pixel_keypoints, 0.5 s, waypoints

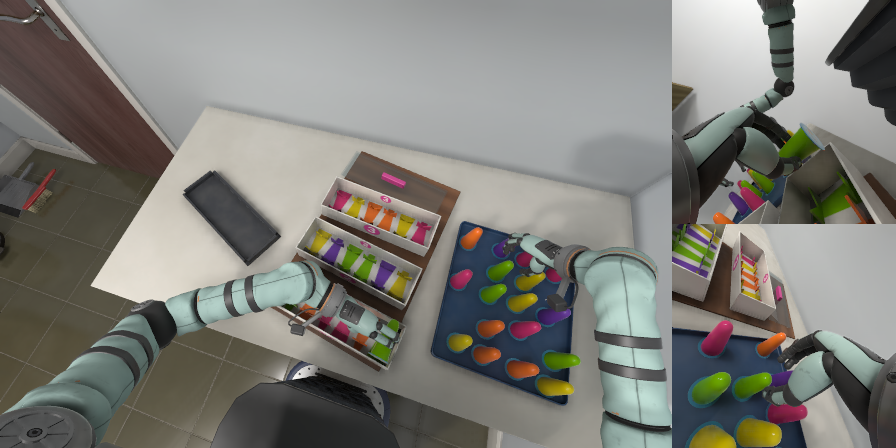R 386 78 659, 5 42 90, -38 -83 41, 38, tips 13 14 104, 18 65 105, 3 65 105. L 92 228 606, 58 60 55, -67 -3 74, 22, tips 12 -22 104, 17 -57 105, 4 -57 105. Base. Camera 760, -5 -42 -91

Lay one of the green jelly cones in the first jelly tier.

R699531557676574552664547544t500508499i500492499m500495500 L511638570538672552548678573t501489497i500507498m500502499 B500500500
